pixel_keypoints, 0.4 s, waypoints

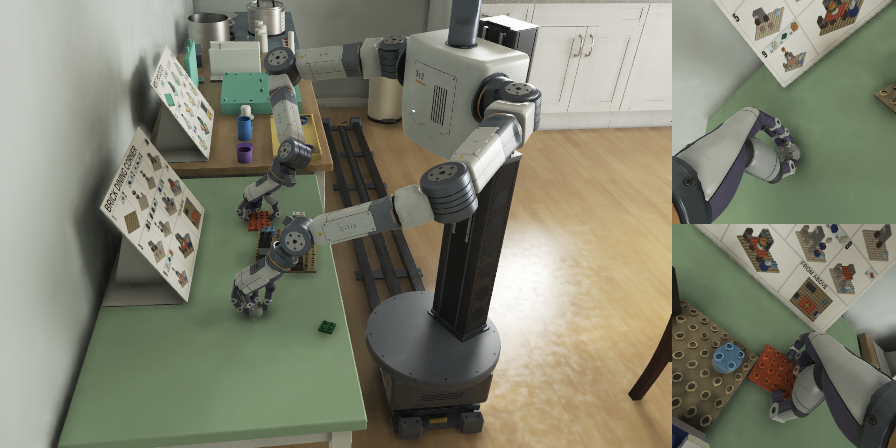R -218 -10 1712, -2 84 54, -99 5 -12, 35, tips 15 12 111, 15 81 112, 6 44 69, -10 41 61, -21 40 55. L -185 186 1374, -2 85 53, 99 -3 10, 24, tips 15 -25 125, 24 -63 126, 6 -65 125, -10 -43 56, -22 -42 51. Base. Camera 918, 3 -84 -53

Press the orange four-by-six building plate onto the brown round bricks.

R425410470433467470419468471t501512498i502488497m500500498r500501498l500501498 L415556500425619500411621500t501481495i499510497m499508496r500500500l500500500 B500500500
